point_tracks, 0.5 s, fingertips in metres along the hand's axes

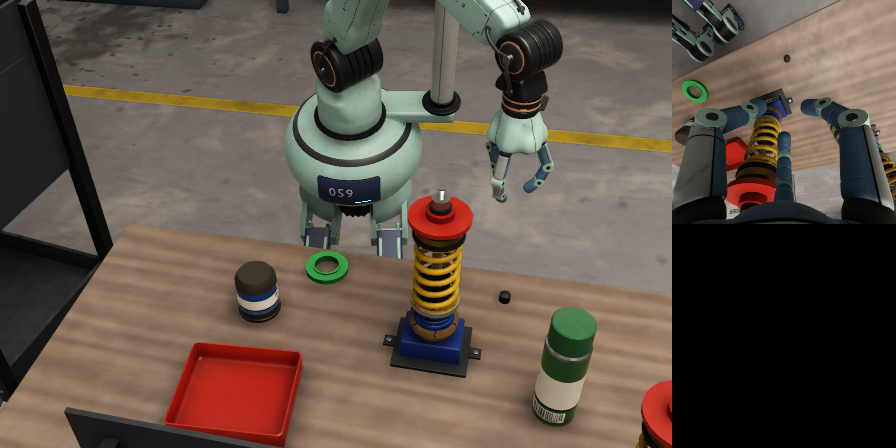R 294 -67 1275, 4 76 65, 43 58 -69, 45, tips 0 -31 146, 26 15 146, -26 15 147. Base. Camera 1097, -4 -76 -65
0: (517.3, 123.7, 1.196)
1: (497.9, 173.2, 1.297)
2: (520.7, 194.1, 1.252)
3 thumb: (0.000, -0.031, 0.146)
4 index: (0.026, 0.015, 0.146)
5 middle: (-0.026, 0.015, 0.147)
base: (0.000, 0.000, 0.000)

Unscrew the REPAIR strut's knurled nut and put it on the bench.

0: (507.3, 89.6, 1.132)
1: (494.4, 143.1, 1.235)
2: (503.7, 166.9, 1.185)
5 middle: (-0.027, 0.015, 0.146)
